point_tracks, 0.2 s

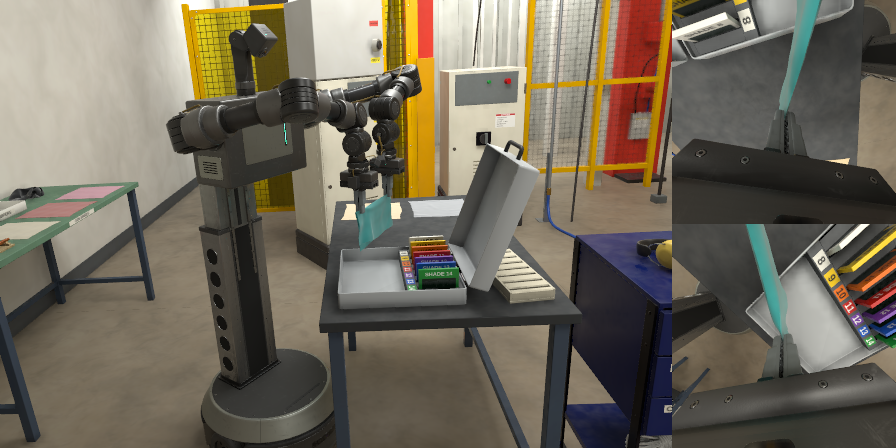R 77 -46 1604, 6 95 31, 86 10 -49, 2. L 179 -107 1773, 6 95 31, -86 -11 49, 3. Base. Camera 662, -6 -95 -31
0: (357.6, 170.7, 1.567)
1: (356.4, 208.0, 1.609)
2: (362.6, 208.6, 1.599)
10: (385.7, 157.7, 1.736)
11: (383.8, 191.7, 1.778)
12: (389.8, 192.2, 1.767)
base: (0.000, 0.000, 0.000)

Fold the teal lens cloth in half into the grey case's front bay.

0: (357.6, 170.7, 1.568)
1: (356.7, 208.0, 1.609)
2: (362.4, 208.5, 1.599)
10: (385.8, 157.7, 1.736)
11: (383.5, 191.7, 1.779)
12: (390.2, 192.2, 1.767)
base: (0.000, 0.000, -0.001)
